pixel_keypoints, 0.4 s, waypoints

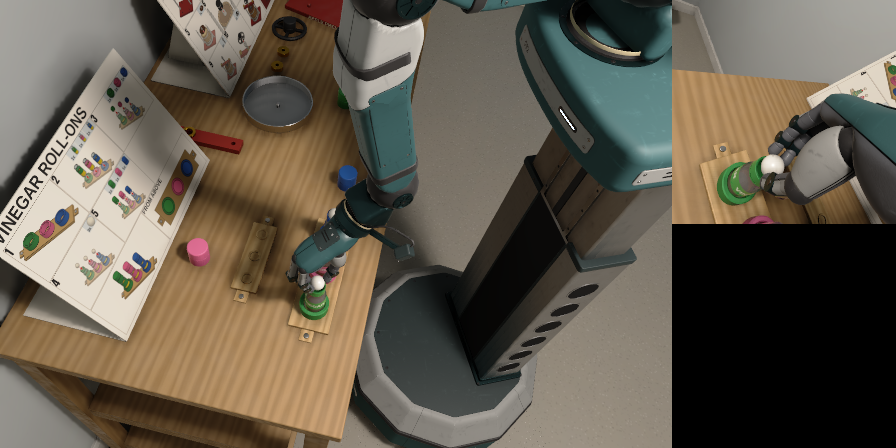R -33 95 977, -8 54 84, -92 28 -27, 18, tips 15 27 124, 24 61 125, 6 60 125. Base. Camera 987, 8 -54 -84

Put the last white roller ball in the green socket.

R483531507486581504473587509t500506499i499496499m500498499 B500500500
